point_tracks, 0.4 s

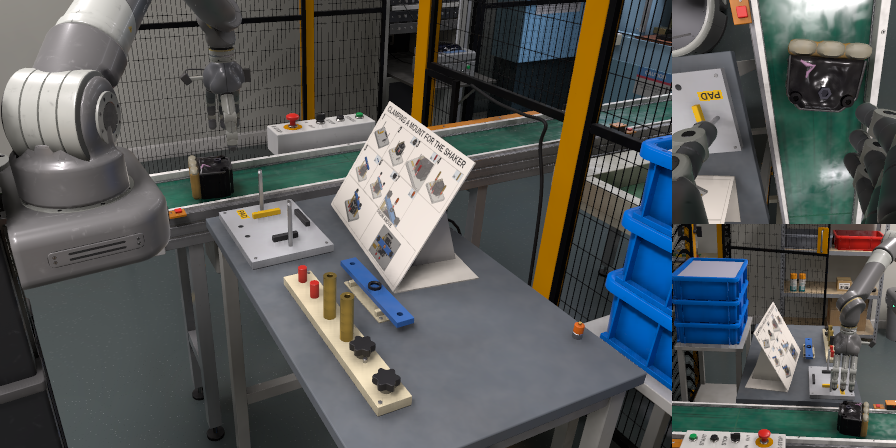R -272 -236 1537, -1 89 46, -28 -44 85, 142, tips 0 -84 176, 30 82 178, 0 82 178, -30 82 178. Camera 1489, 1 -89 -46
0: (223.2, 82.1, 1.482)
1: (231.1, 140.0, 1.468)
2: (222.9, 119.9, 1.606)
3: (0.000, -0.084, 0.176)
4: (0.030, 0.082, 0.178)
5: (0.000, 0.082, 0.178)
6: (-0.030, 0.082, 0.178)

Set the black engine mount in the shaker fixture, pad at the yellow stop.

0: (200.8, 80.3, 1.529)
1: (207.8, 136.6, 1.516)
2: (202.2, 116.9, 1.654)
4: (0.030, 0.081, 0.178)
5: (0.000, 0.081, 0.178)
6: (-0.030, 0.081, 0.178)
